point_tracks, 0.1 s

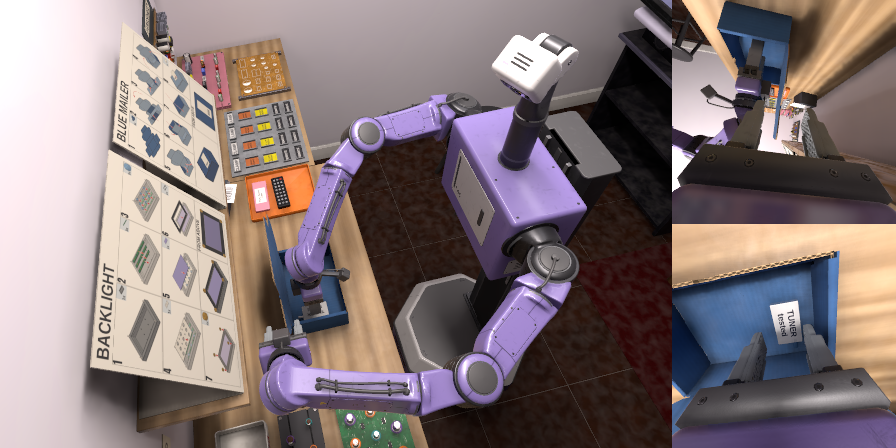R -60 203 1226, 6 57 82, 23 79 -57, 50. L -111 230 989, -13 -24 96, -97 21 -8, 50. Base. Camera 1184, -6 -57 -82
0: (307.7, 278.0, 1.128)
1: (309.8, 287.9, 1.246)
2: (315.0, 311.2, 1.206)
10: (284.7, 359.2, 0.874)
11: (267.1, 333.9, 0.986)
12: (299.0, 326.4, 0.992)
base: (0.000, 0.000, 0.000)

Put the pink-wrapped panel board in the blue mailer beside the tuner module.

0: (304.1, 248.9, 1.124)
1: (305.4, 261.9, 1.242)
2: (312.9, 283.7, 1.203)
10: (284.9, 358.8, 0.874)
11: (267.2, 333.6, 0.986)
12: (299.1, 326.1, 0.992)
base: (0.000, 0.000, -0.001)
